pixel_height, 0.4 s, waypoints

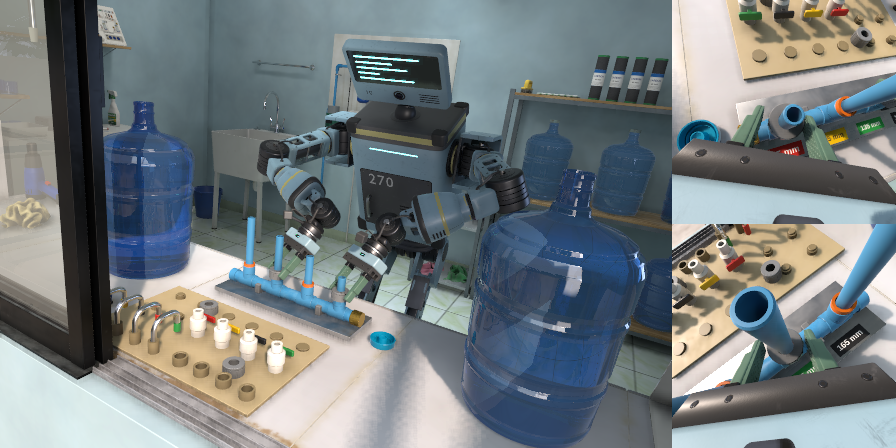R -111 516 1210, -56 74 -37, -55 0 84, 55. L 65 516 1110, -55 75 -37, -57 -1 82, 55. Base. Camera 608, 3 29 96, 100 -10 0

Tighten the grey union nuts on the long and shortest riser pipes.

R276269092500413499500 L340291091499414500500 B500500500
